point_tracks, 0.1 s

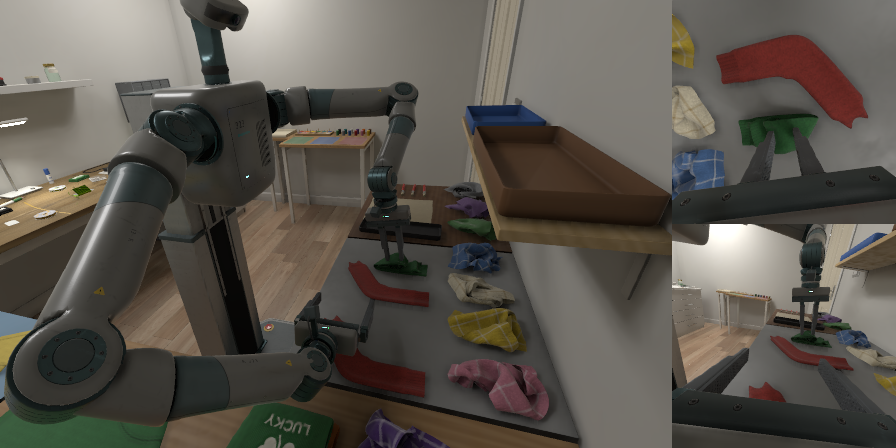R 21 197 804, 28 -26 92, 96 8 -27, 127. L 187 102 1024, 21 89 41, -93 5 37, 33. Camera 1377, -5 -89 -46
0: (329.0, 328.3, 0.693)
1: (315.6, 297.2, 0.823)
2: (372.2, 305.5, 0.784)
10: (388.0, 221.4, 0.975)
11: (385.2, 255.0, 1.033)
12: (401.7, 254.7, 1.014)

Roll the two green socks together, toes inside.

0: (328.9, 328.3, 0.693)
1: (315.6, 297.1, 0.823)
2: (372.2, 305.5, 0.784)
10: (386.9, 224.7, 0.982)
11: (385.4, 257.9, 1.039)
12: (400.8, 257.4, 1.020)
